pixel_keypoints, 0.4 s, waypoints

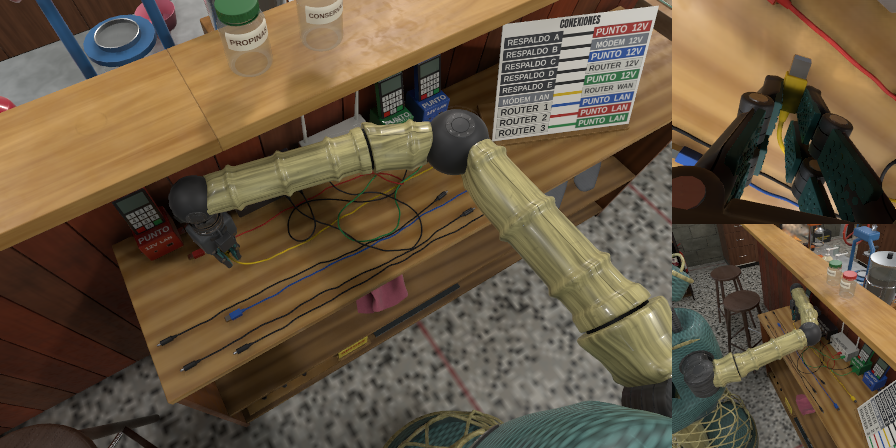R -248 66 998, 4 48 88, 67 -66 33, 14. Base. Camera 958, -3 -48 -88

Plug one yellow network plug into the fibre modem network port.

R376485526386527526394521519 B500500500
